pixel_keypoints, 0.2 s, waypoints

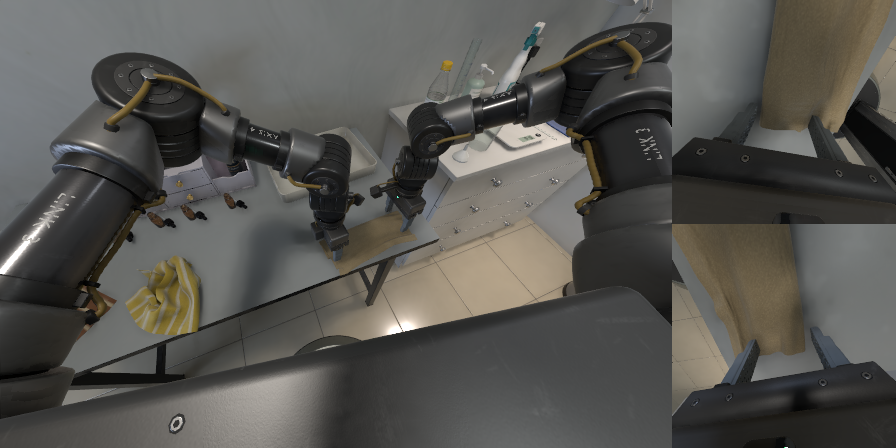R 181 -19 671, 0 56 83, -42 -75 51, 72. L -14 58 619, -1 57 82, 42 75 -51, 72. Base. Head -11 55. Camera 561, 0 -57 -82

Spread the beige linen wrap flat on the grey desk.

R569450505568507506551474505 L493493507501551506487512506 B500500500
